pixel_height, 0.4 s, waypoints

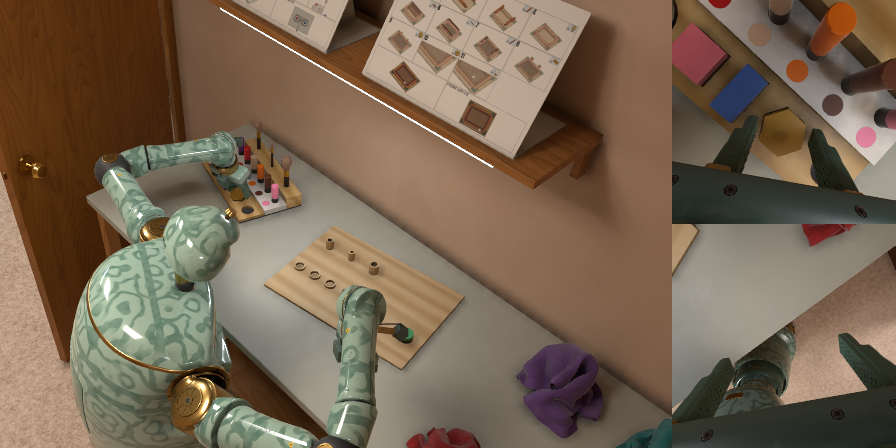R 100 1215 906, 0 100 0, 33 0 -94, 110. L -220 1373 1685, 18 94 28, 85 0 -53, 54. Base. Camera 1413, 3 66 75, 100 -5 0

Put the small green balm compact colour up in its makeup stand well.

R353375199 L244183082500505500500 B500500500
